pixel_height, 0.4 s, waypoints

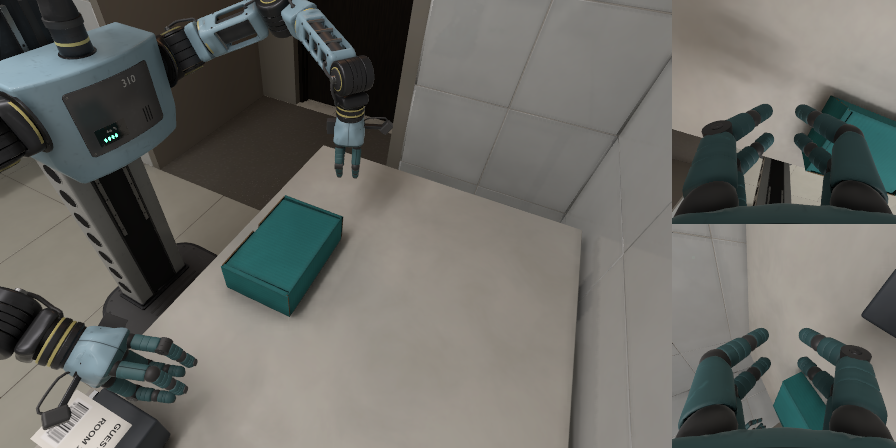R -205 539 210, 84 54 -7, -54 84 5, 30, tips 19 -23 131, 19 23 131, -19 24 131, -19 -24 131. L 49 544 712, 3 100 0, -10 0 -100, 23, tips 18 19 131, 19 -20 131, -19 -19 131, -19 20 131. Base. Camera 684, 3 72 69, 100 -4 0

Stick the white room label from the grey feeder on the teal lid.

R175378143t500500500i500500500m500500500r500500500 L347166140t500501501i500500500m500500500r500500500 B498504489
